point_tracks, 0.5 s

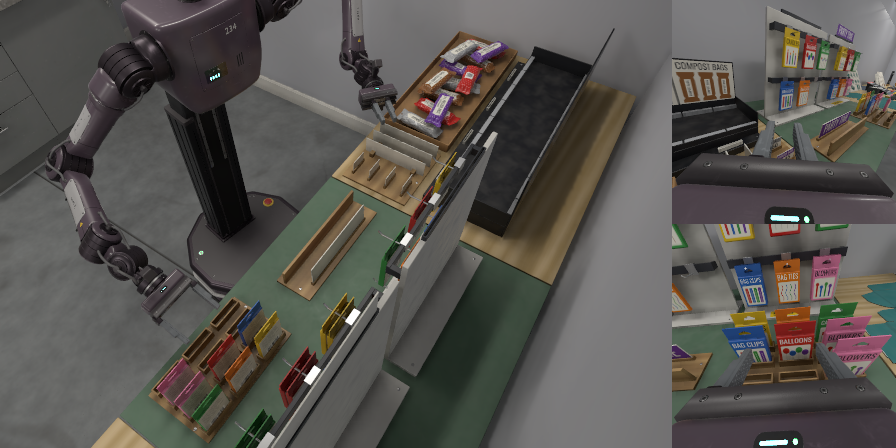R -308 221 1087, 76 64 5, -55 68 -48, 90. L 155 -314 1430, 28 81 -52, -96 23 -16, 26. Base. Camera 1153, 0 -59 -81
0: (157.7, 286.8, 1.081)
1: (215.3, 302.1, 1.113)
2: (182.0, 340.1, 1.060)
10: (374.2, 90.7, 1.492)
11: (379.8, 119.1, 1.427)
12: (394.3, 116.1, 1.434)
base: (0.000, 0.000, 0.000)

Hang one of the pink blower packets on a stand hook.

0: (120.5, 329.6, 1.062)
1: (180.1, 344.1, 1.094)
2: (144.3, 384.8, 1.041)
10: (374.1, 90.8, 1.492)
11: (379.7, 119.2, 1.426)
12: (394.2, 116.2, 1.433)
